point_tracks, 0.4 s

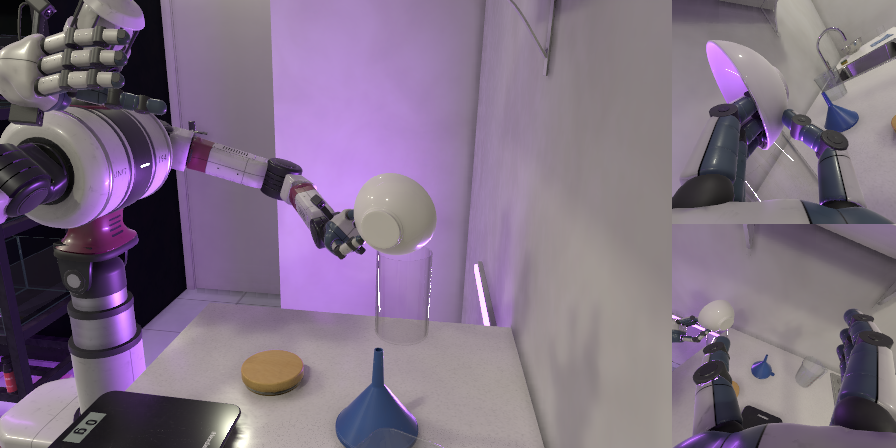R -233 -161 604, 100 8 4, 5 -11 -99, 126, tips 0 -75 145, 23 74 147, 0 74 147, -23 74 147. L 46 24 932, 26 5 -96, -69 71 -15, 0, tips 0 5 142, 23 -15 147, 0 -10 146, -23 -14 145. Camera 487, 0 -96 -29
0: (28.0, 74.5, 0.599)
1: (152.3, 105.4, 0.677)
2: (110.1, 57.2, 0.532)
3: (0.000, -0.075, 0.145)
4: (0.023, 0.074, 0.147)
5: (0.000, 0.074, 0.147)
6: (-0.023, 0.074, 0.147)
10: (342.3, 232.3, 1.047)
11: (357.0, 240.5, 0.930)
12: (364.6, 232.5, 0.933)
13: (0.000, 0.005, 0.142)
14: (0.023, -0.015, 0.147)
15: (0.000, -0.010, 0.146)
16: (-0.023, -0.014, 0.145)

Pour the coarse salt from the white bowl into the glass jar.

0: (27.6, 74.4, 0.599)
1: (152.0, 105.3, 0.677)
2: (109.6, 57.1, 0.532)
10: (343.1, 233.7, 1.048)
11: (357.4, 239.6, 0.931)
12: (365.0, 231.7, 0.934)
13: (0.000, -0.020, 0.126)
14: (0.023, 0.004, 0.139)
15: (0.000, 0.008, 0.138)
16: (-0.023, -0.001, 0.139)
